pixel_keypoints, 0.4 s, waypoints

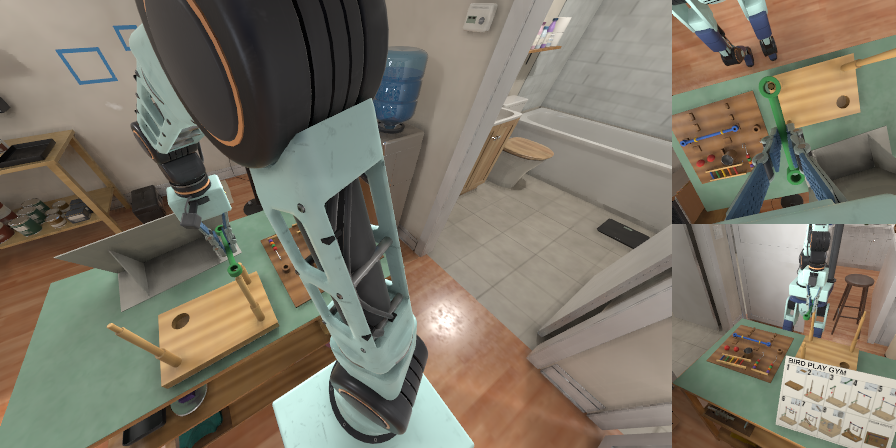R -276 57 564, 0 70 71, -85 37 -36, 12. Base. Camera 750, 0 -71 -70

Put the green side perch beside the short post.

R372484513396533508388538516 B500499500
